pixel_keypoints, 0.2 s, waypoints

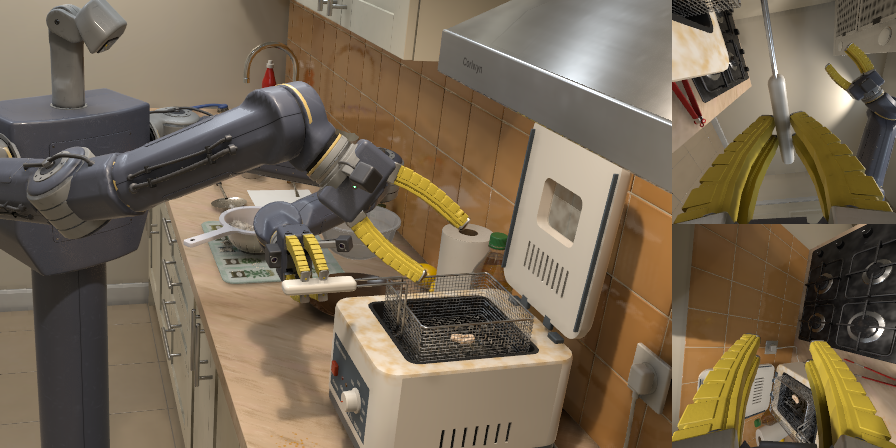R 123 28 1007, 78 62 12, -63 78 6, 61. L -35 98 1323, 29 37 -88, 4 -93 -37, 15. Camera 873, 8 -93 -36

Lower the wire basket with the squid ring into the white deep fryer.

R524439499621496500581568500 L458576510476615513475633509
